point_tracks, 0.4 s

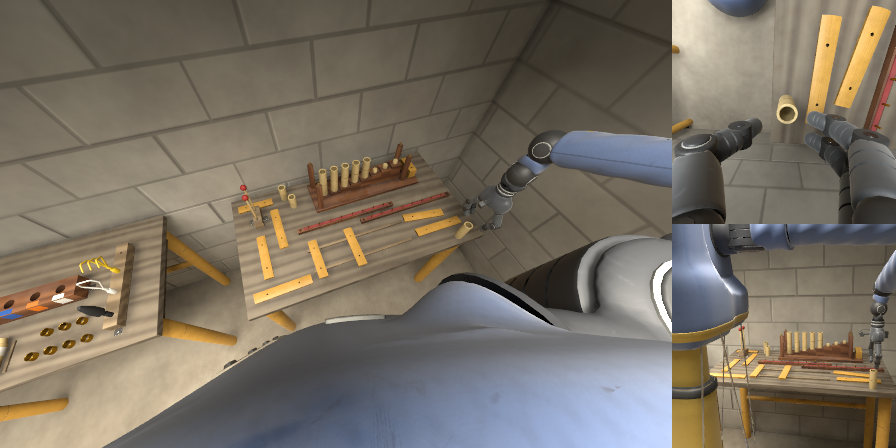R 577 -20 918, 1 52 85, -34 -80 49, 57, tips 0 -41 177, 15 39 178, -15 39 178. Base. Head -16 58. Camera 923, -1 -52 -85
0: (493.3, 200.5, 0.815)
1: (482.1, 225.8, 0.899)
2: (469.8, 210.9, 0.937)
3: (0.000, -0.041, 0.177)
4: (0.015, 0.039, 0.178)
5: (-0.015, 0.039, 0.178)
base: (0.000, 0.000, 0.000)
head: (-0.279, 1.018)

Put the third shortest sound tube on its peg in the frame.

0: (487.1, 204.7, 0.839)
1: (475.8, 227.8, 0.925)
2: (465.9, 215.4, 0.957)
3: (0.000, -0.033, 0.176)
4: (0.015, 0.034, 0.178)
5: (-0.015, 0.034, 0.178)
